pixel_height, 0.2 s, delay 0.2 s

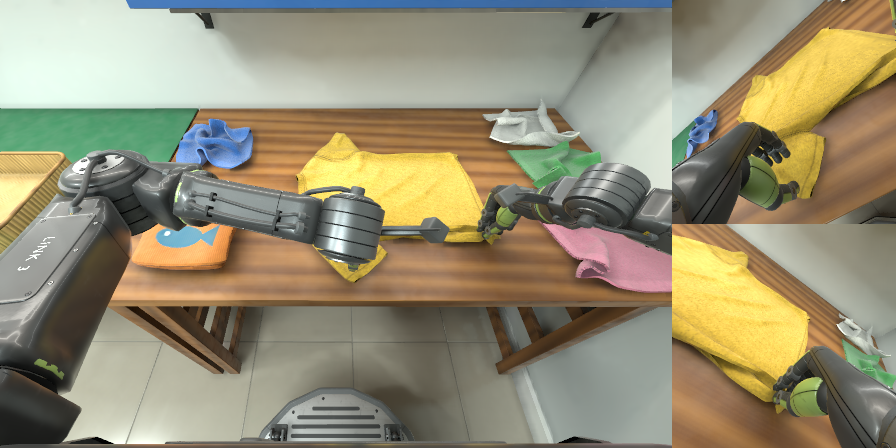R 298 454 344, -9 100 -4, 0 4 100, 0, tips 16 41 125, 22 53 126, 2 47 125, -13 47 122, -28 49 110. L 29 441 282, 0 100 -4, 1 -4 -100, 34, tips 15 -22 125, 21 -71 126, 4 -71 126, -13 -72 121, -27 -74 109. Base. Head 0 52. Camera 487, 0 78 62, 100 0 0

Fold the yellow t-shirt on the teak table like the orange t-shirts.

R486229033500500500500t506543474i497474487m503490493r500500500l500500500 L352253045500500500501t500501500i500500500m500500500r500500500l500500500 B500500500 E501500
